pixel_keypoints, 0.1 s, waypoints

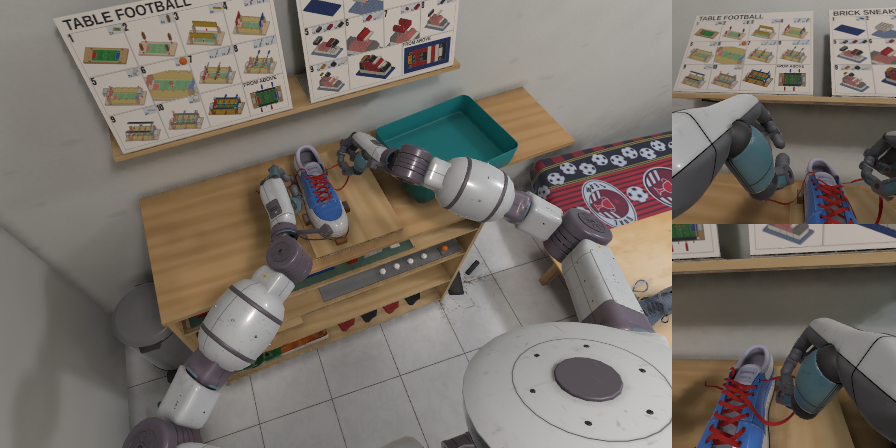R 13 -172 1213, -61 37 70, -17 -92 34, 0, tips 24 49 134, 28 65 136, 9 56 79. L -120 -106 1095, 15 -38 91, 59 77 23, 1, tips 24 -42 133, 27 -74 135, 8 -54 93. Base. Camera 1826, 0 -54 -84

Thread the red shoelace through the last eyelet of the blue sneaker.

R529380499t501510495i502490494m500499500 L440460500457444501450431499t500500500i500500500m500500500 B500500500
